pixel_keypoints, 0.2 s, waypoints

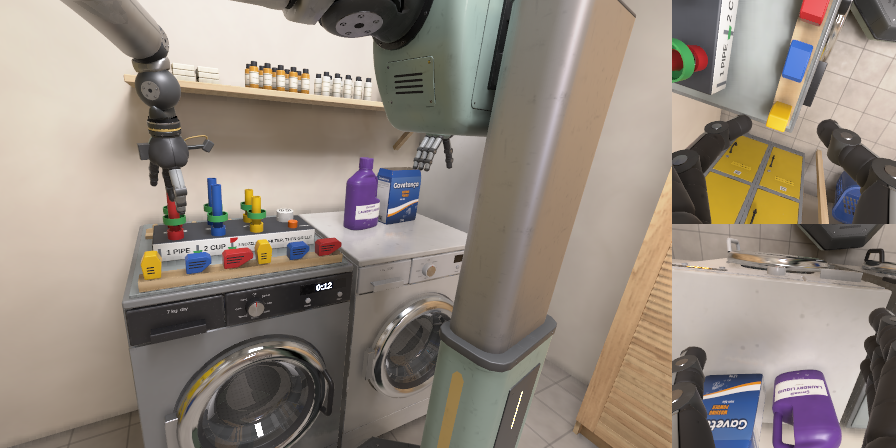R 328 -195 1044, -6 95 30, -80 14 -58, 126, tips 0 -75 145, 23 74 147, 0 74 147, -23 74 147. L -360 -54 716, -9 88 47, 61 42 -67, 53, tips 0 37 145, 23 -103 129, 0 -34 147, -23 -101 130. Base. Camera 409, 6 -95 -30

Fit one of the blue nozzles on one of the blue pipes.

R604353500i500500500m500500500r500500500 L347413557351496536346480535t500498500i500501500m500502500r500498499 B500500500
